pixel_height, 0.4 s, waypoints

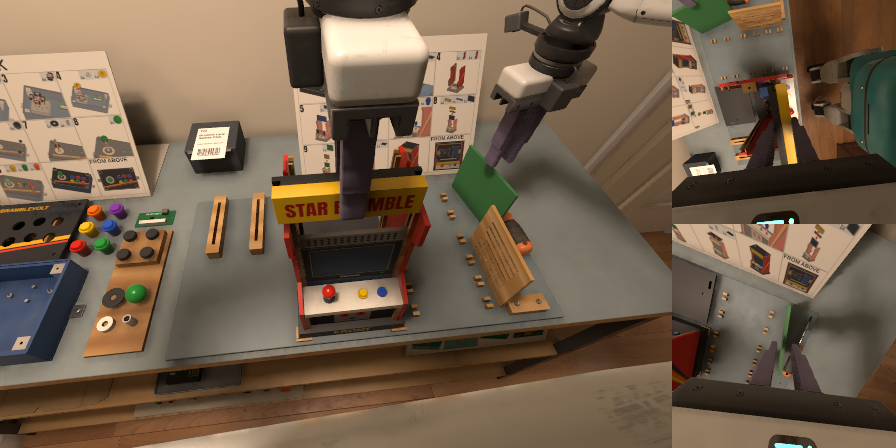R 306 381 432, 0 100 0, 95 0 32, 26. L 14 229 204, 0 100 0, 11 0 -99, 27. Base. Head -8 54. Camera 546, 0 81 59, 100 0 0

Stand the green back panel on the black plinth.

R500155166 L357194315500500500473 B500500500 E497499
